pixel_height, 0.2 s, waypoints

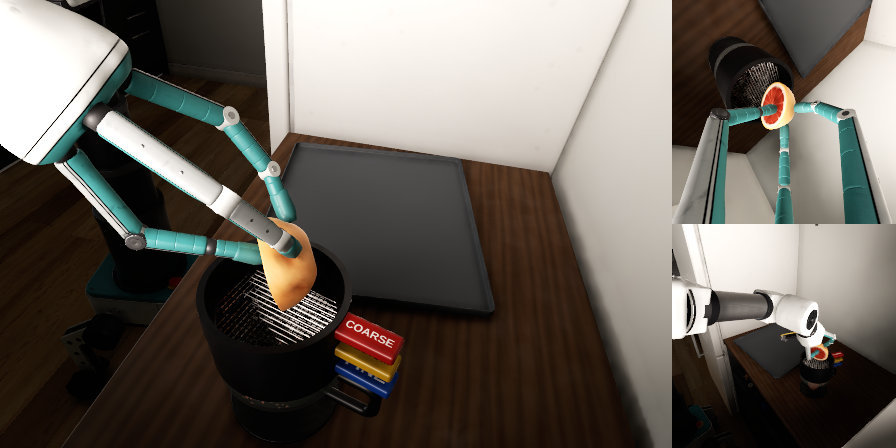R -38 212 239, 66 74 13, 72 -68 14, 29, tips 0 -18 199, 20 12 200, -18 11 200. Base. Camera 440, 3 63 77, 100 -5 0

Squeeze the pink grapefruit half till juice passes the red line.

R272236228500500500485t500514496i484490494m517489494 B500500500
